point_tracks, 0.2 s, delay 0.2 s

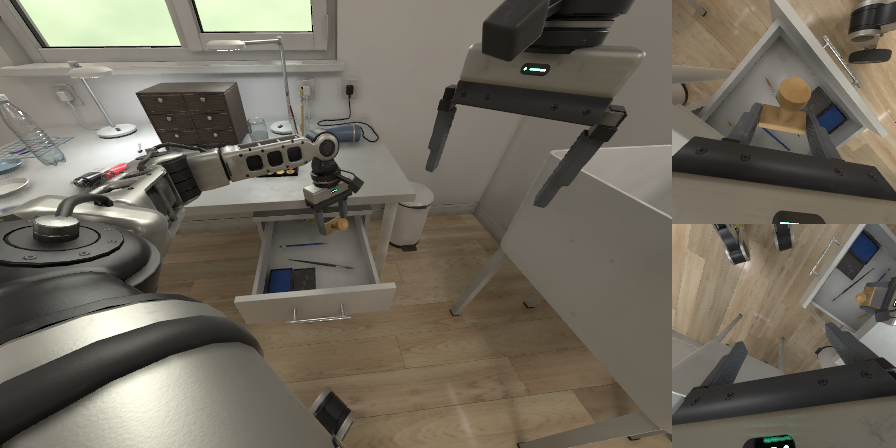R 175 -57 265, 0 74 67, -78 -42 47, 110. L -8 1 596, 11 81 57, -79 42 -45, 61. Camera 608, 0 -74 -67
0: (547.1, 45.2, 0.185)
1: (550.3, 194.4, 0.235)
2: (429.4, 158.7, 0.296)
10: (326.1, 181.8, 0.527)
11: (319.7, 229.9, 0.578)
12: (343.7, 217.0, 0.614)

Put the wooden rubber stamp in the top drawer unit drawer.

0: (547.2, 45.3, 0.185)
1: (550.2, 194.4, 0.235)
2: (429.4, 158.6, 0.296)
10: (331.5, 207.4, 0.531)
11: (319.2, 244.5, 0.605)
12: (342.1, 235.8, 0.629)
